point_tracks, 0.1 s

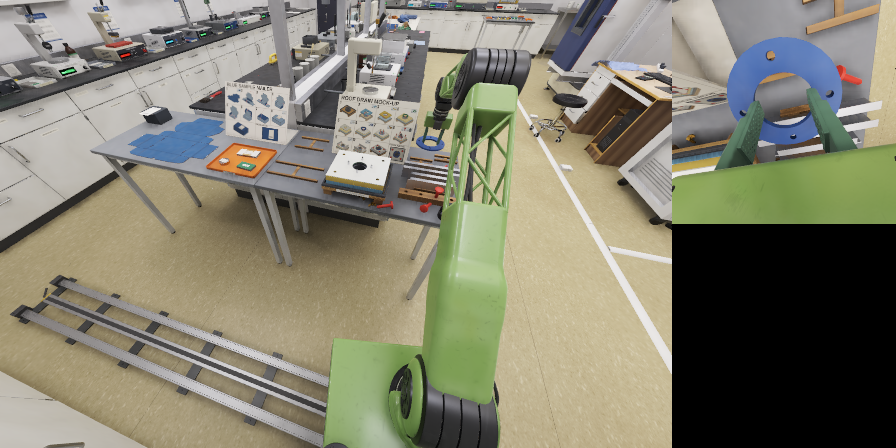R 468 -405 1110, 3 59 81, 96 22 -20, 57. Base. Head 5 49. Camera 704, 0 -66 -75
0: (437.7, 117.9, 1.013)
1: (421.5, 140.2, 1.117)
2: (437.6, 142.5, 1.102)
base: (0.000, 0.000, 0.000)
head: (0.091, 0.850)

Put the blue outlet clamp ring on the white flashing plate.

0: (425.4, 119.9, 0.994)
1: (408.8, 142.3, 1.099)
2: (427.6, 145.0, 1.082)
